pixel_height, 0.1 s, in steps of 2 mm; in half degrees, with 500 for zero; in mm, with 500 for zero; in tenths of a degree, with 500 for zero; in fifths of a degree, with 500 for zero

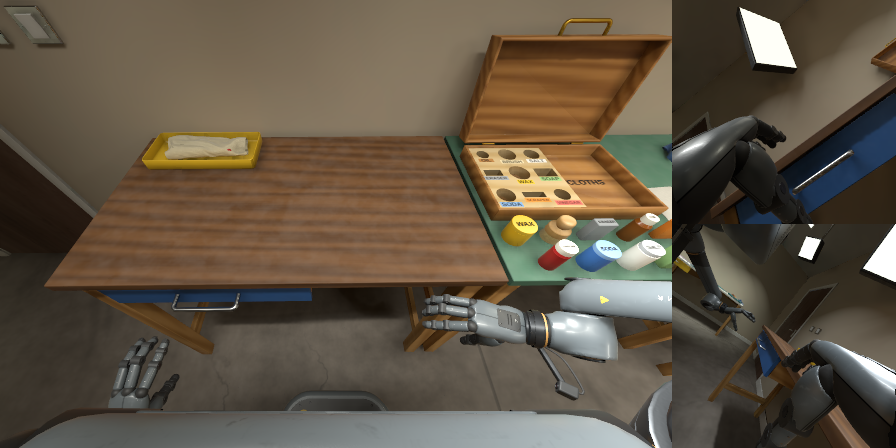R 238 569 160, -53 83 16, -80 -56 24, 96, tips 17 -13 122, 29 102 125, 6 107 125, -18 107 121. L -364 616 104, 3 41 91, -1 91 -41, 96, tips 17 13 122, 29 -104 124, 6 -107 125, -18 -107 121. Base. Head 0 52. Camera 1415, 0 79 62, 100 0 0

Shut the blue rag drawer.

done
